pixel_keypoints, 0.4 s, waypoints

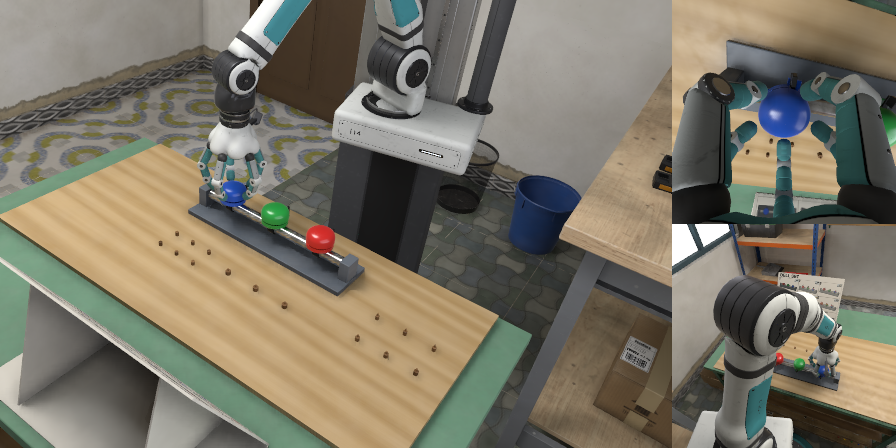R -218 -81 1281, -12 80 58, 25 59 -77, 63, tips 0 -40 147, 38 -12 146, 24 32 146, -23 32 147, -38 -12 147. Base. Camera 812, 12 -80 -58

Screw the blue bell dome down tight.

R398367500396428498398456503t500506500i496502500m497497500r503496500l505502500 B500500500
